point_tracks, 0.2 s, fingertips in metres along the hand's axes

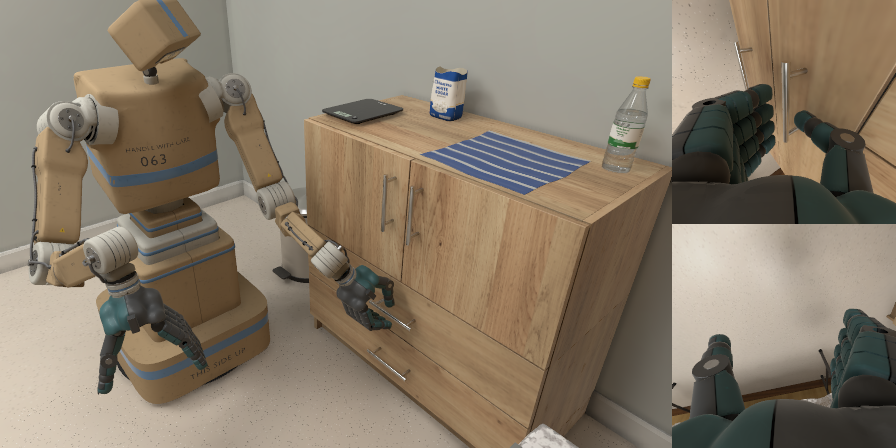R -383 293 1019, 15 92 36, 90 -28 33, 156, tips 0 -96 181, 43 93 184, 14 93 184, -14 93 184, -43 93 184. L 133 247 1424, 57 58 59, 62 -77 17, 30, tips 0 29 180, 43 -26 184, 14 -26 184, -14 -26 184, -43 -26 184. Camera 1013, 0 -87 -49
0: (133.7, 314.7, 0.976)
1: (106.4, 380.2, 0.990)
2: (193.4, 348.2, 1.048)
3 thumb: (0.000, -0.096, 0.181)
4 index: (0.043, 0.093, 0.184)
5 middle: (0.014, 0.093, 0.184)
6 ring: (-0.014, 0.093, 0.184)
7 little: (-0.043, 0.093, 0.184)
10: (358.4, 287.3, 1.354)
11: (385.8, 301.3, 1.428)
12: (375.5, 314.9, 1.420)
13 thumb: (0.000, 0.029, 0.180)
14 index: (0.043, -0.026, 0.184)
15 middle: (0.014, -0.026, 0.184)
16 ring: (-0.014, -0.026, 0.184)
17 little: (-0.043, -0.026, 0.184)

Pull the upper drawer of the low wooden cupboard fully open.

0: (133.7, 314.9, 0.976)
1: (106.4, 380.4, 0.990)
2: (193.3, 348.4, 1.049)
10: (362.2, 289.3, 1.365)
11: (389.2, 303.2, 1.439)
12: (378.9, 316.9, 1.431)
